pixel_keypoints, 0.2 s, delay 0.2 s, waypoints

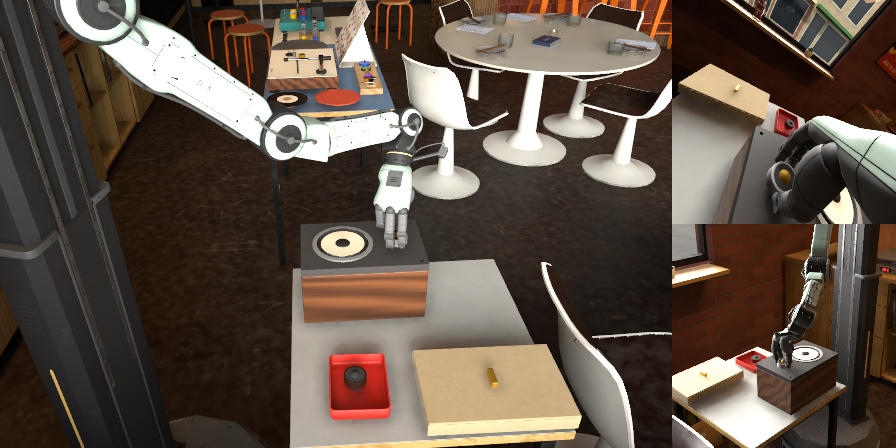R 148 26 1357, 3 84 54, -29 52 -80, 39, tips 12 26 148, 32 82 149, 9 85 150, -14 52 67. Base. Camera 942, -2 -84 -54

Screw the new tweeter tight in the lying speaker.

R562449500562507496557522505t513525495i497490498m499485495r500500500 B500500500
